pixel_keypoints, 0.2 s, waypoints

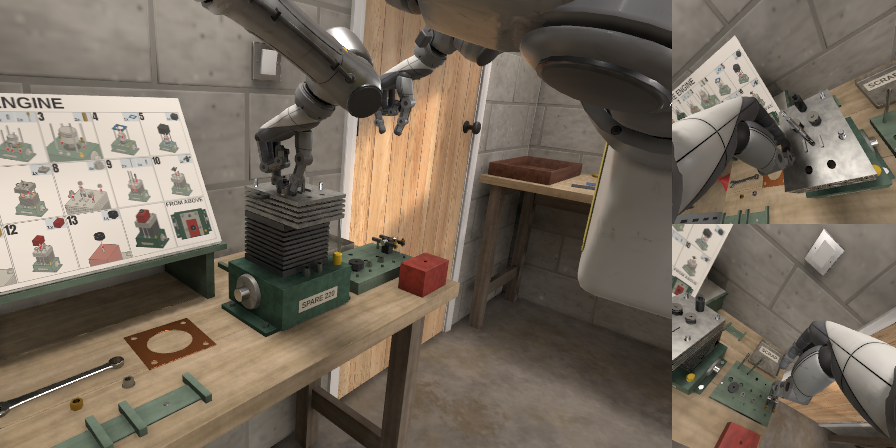R 112 -200 911, -6 95 29, -72 -24 64, 11, tips 15 31 134, 17 70 135, 7 47 80, -11 44 71. L -87 -66 765, -4 95 30, 87 19 -46, 1, tips 16 -38 134, 18 -62 135, 7 -48 69, -11 -45 61. Base. Camera 422, 6 -95 -29

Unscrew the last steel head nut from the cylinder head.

R559264500558356502548354498t500500500i500500500m500500500r500500500 L452337502454443506446442494t501489497i501508497m500499500r500500499 B500500500
